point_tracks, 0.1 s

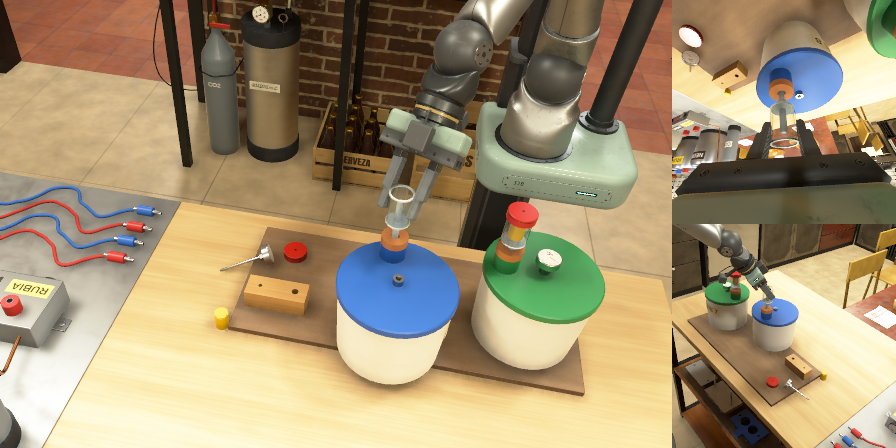R 87 -26 847, -37 92 15, 84 40 -37, 34. Base. Camera 803, 6 -73 -68
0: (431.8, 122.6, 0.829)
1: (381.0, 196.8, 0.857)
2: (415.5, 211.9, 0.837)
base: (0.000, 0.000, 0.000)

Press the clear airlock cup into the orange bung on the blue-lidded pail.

0: (430.3, 130.4, 0.837)
1: (382.5, 204.9, 0.863)
2: (411.1, 217.6, 0.846)
